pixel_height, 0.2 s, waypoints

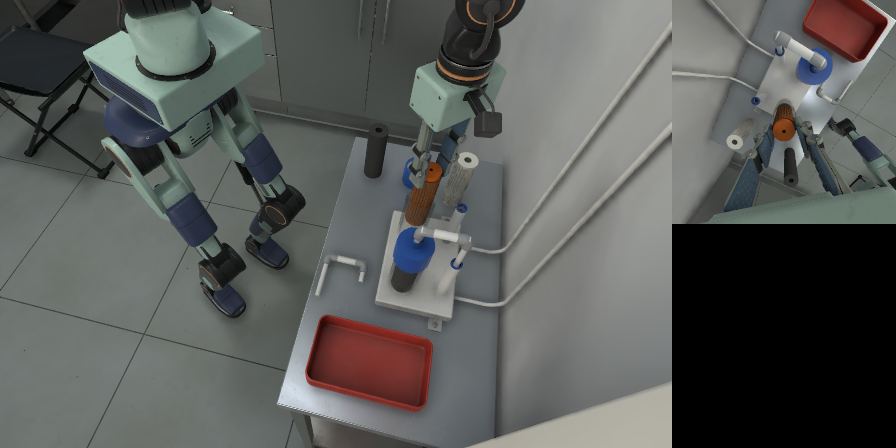R 160 498 425, 1 100 0, -87 1 -50, 37. Base. Camera 709, 2 84 54, 100 -2 0

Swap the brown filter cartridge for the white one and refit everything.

R438142266500500500463 B500500500
